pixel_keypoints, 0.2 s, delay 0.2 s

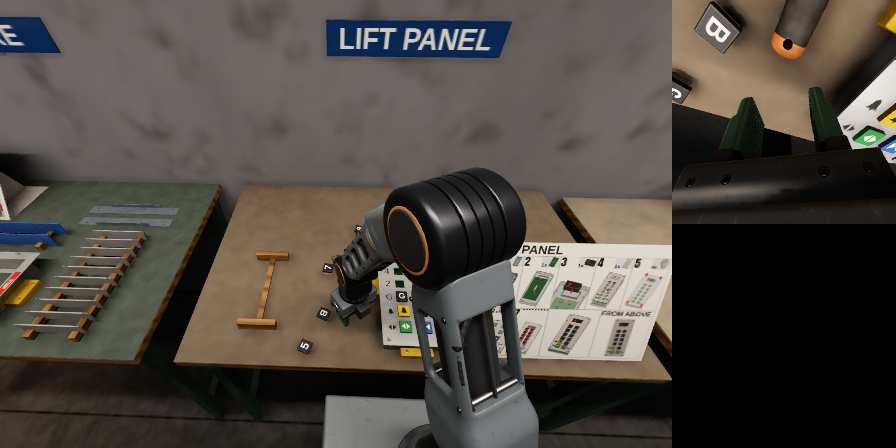R 41 220 736, 1 69 72, 84 -40 37, 46. Base. Camera 758, 0 -70 -72

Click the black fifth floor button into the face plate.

R469622453465677447480642470 B500500500
